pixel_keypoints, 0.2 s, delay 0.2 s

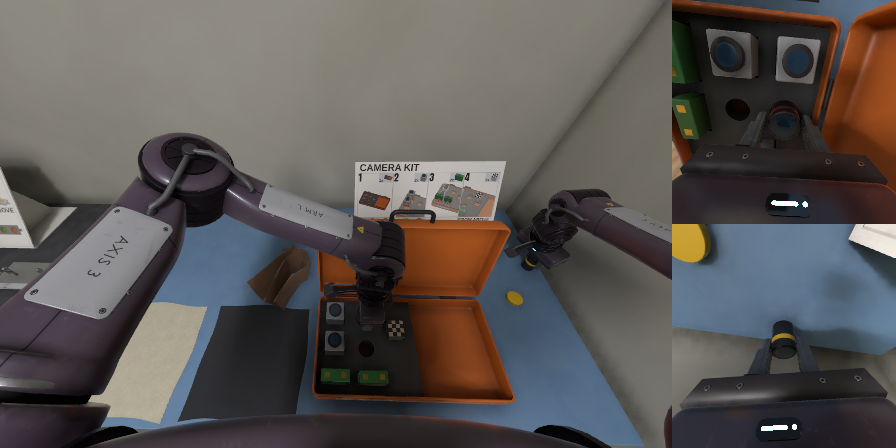R 593 108 727, 41 50 77, -31 -71 63, 33. L 76 225 604, 0 66 75, 2 -75 66, 49. Base. Head 0 49. Camera 662, 0 -66 -75

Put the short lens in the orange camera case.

R711514437703547459696539432 L536595448 B500500500 E500500
